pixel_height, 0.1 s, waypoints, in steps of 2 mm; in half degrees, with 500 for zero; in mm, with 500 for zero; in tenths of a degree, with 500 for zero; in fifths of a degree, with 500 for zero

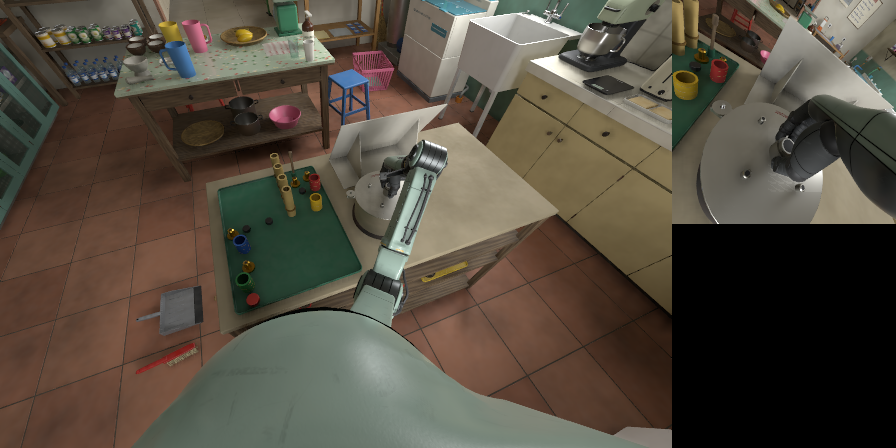R 179 621 598, -1 100 1, -13 -1 99, 27, tips 19 34 148, 31 79 150, 8 80 150, -14 52 67. Base. Head -9 54. Camera 1544, 0 81 59, 100 0 0

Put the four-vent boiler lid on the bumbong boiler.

R388188461500499499486t501507498i499496499m500497499r500499500 B500500501 E504500
